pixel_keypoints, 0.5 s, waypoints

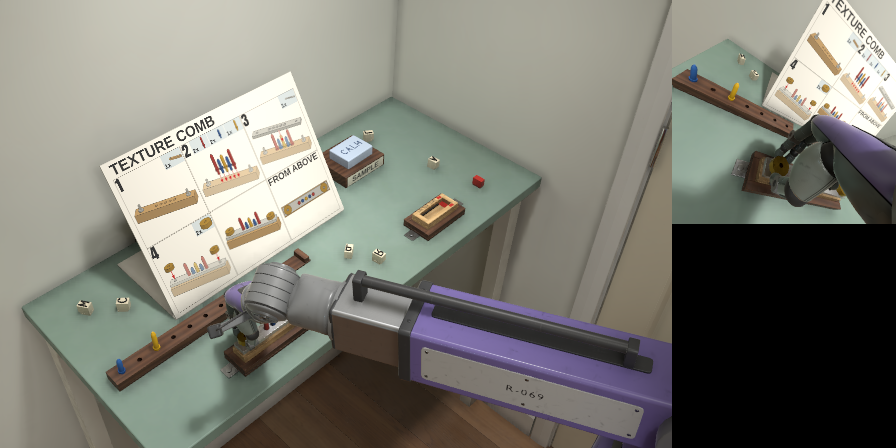R -149 182 1233, 0 75 66, -45 -59 67, 20, tips 14 29 122, 24 65 123, 6 65 123, -8 28 68, -16 30 59. Base. Camera 1030, 0 -74 -68

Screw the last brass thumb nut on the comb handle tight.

R402589499406672503411655496t502512496i499494498m500493498r500499497l500501499 B500500500
